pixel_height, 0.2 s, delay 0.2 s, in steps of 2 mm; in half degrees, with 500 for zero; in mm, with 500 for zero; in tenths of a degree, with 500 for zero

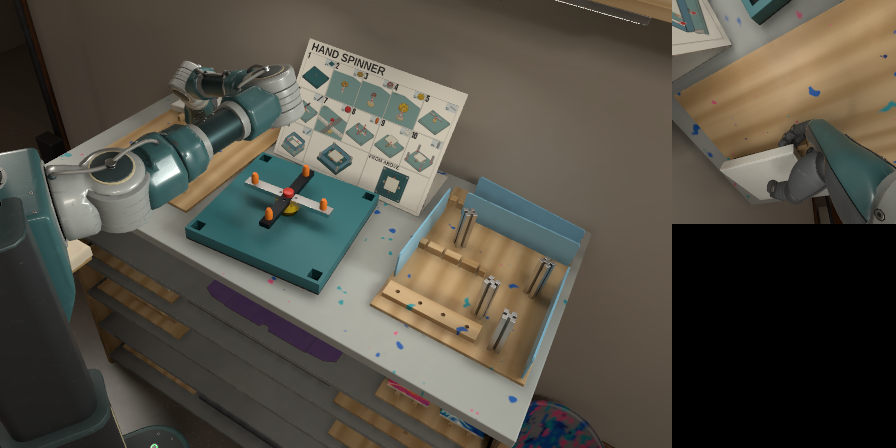R -250 792 1253, 6 31 95, -3 95 -31, 50, tips 15 15 125, 24 79 126, 6 80 125, -10 41 66, -21 40 59. Base. Camera 1708, 6 68 73, 100 -9 0

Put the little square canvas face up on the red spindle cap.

R214108458501494494488t500507500i500493500m500493500r500500499l500500500
